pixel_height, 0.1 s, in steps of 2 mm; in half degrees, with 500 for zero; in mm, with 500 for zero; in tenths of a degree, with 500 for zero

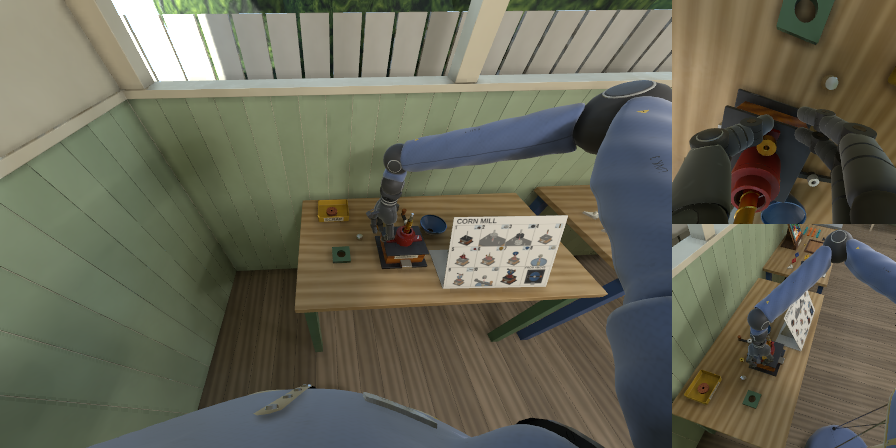R 189 730 609, 0 100 0, -32 0 95, 29, tips 0 -25 176, 15 27 178, -15 26 178. Base. Camera 1613, 0 74 67, 100 0 0

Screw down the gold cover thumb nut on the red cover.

R382236442500500500501t500498501i500499500m500500500 B500500500
